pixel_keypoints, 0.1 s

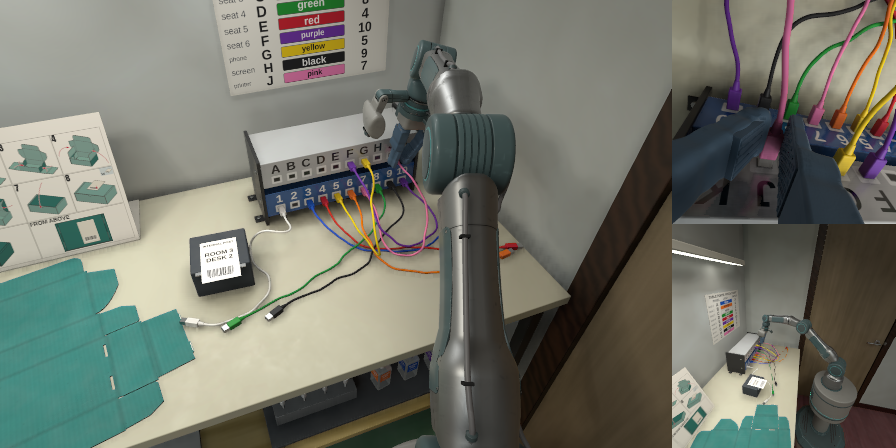R 141 -152 1048, -21 68 71, -93 10 -36, 13. Base. Camera 724, -2 -75 -67

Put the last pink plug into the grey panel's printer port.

R573339504561401503552402505
